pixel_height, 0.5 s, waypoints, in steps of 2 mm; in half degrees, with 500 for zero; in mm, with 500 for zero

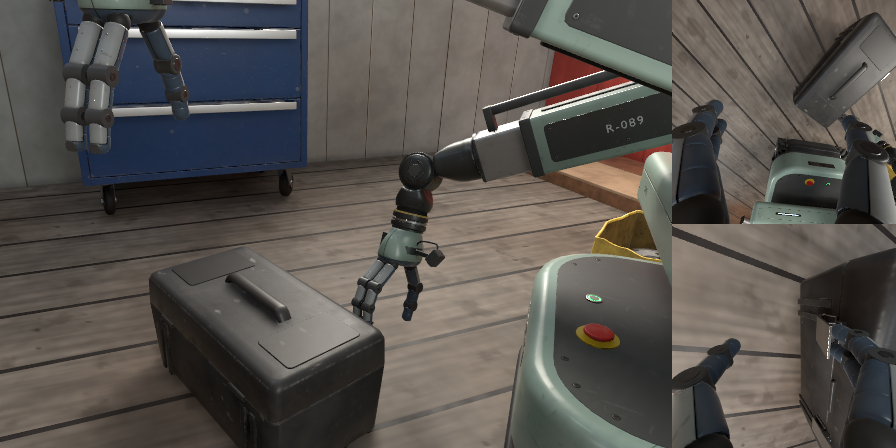R 100 476 769, -20 94 -29, -72 -34 -61, 101, tips 0 -58 146, 12 59 146, -12 60 146. L -185 101 501, 0 100 0, 25 0 97, 126, tips 0 75 145, 12 -74 147, -12 -74 147. Camera 613, 1 38 93, 100 -3 0

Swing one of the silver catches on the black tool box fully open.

R398329045501499500499t500500500i500499501m500499500 L139118256
